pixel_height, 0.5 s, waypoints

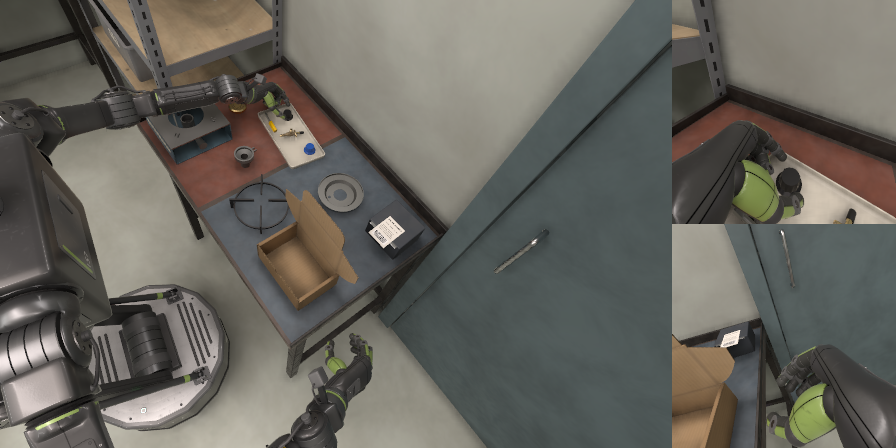R 125 857 182, -17 63 75, 97 0 23, 34, tips 15 23 124, 21 71 125, 4 71 125, -12 72 122, -28 74 109. L -47 960 955, 66 74 -12, -18 1 -98, 27, tips 15 -17 124, 15 -76 125, 6 -43 74, -10 -40 66, -22 -39 60. Base. Camera 997, 11 87 48, 99 -13 0

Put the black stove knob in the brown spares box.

R342342140500500500499t500500500i500500500m500500500r500500500l500500500 L284110027500500500493t500495500i500505500m500500500r500500500l501500500 B500500500
